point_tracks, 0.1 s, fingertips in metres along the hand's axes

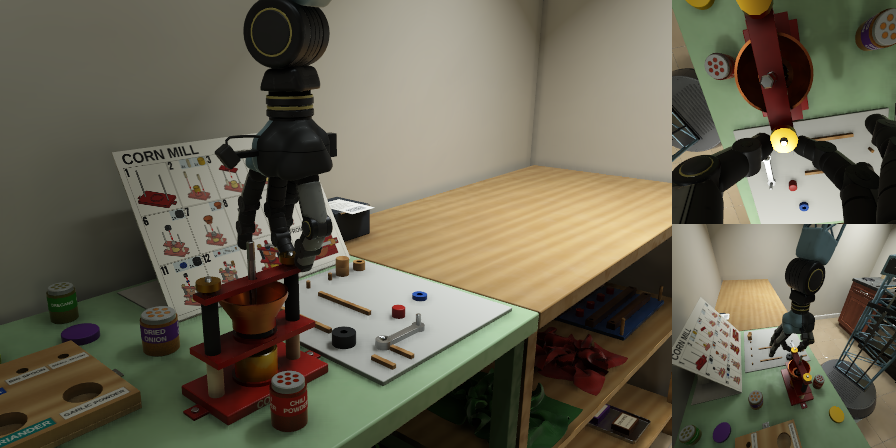R -55 35 814, 1 96 28, -54 -23 81, 19, tips 0 -23 174, 30 95 176, 0 20 177, -30 95 176. Camera 431, -1 -96 -28
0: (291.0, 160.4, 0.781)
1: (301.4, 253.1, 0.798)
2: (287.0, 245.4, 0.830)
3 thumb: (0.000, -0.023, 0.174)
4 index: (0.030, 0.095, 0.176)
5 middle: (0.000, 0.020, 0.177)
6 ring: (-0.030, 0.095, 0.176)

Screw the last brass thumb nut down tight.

0: (285.5, 160.4, 0.777)
1: (295.5, 253.7, 0.794)
2: (281.6, 245.9, 0.826)
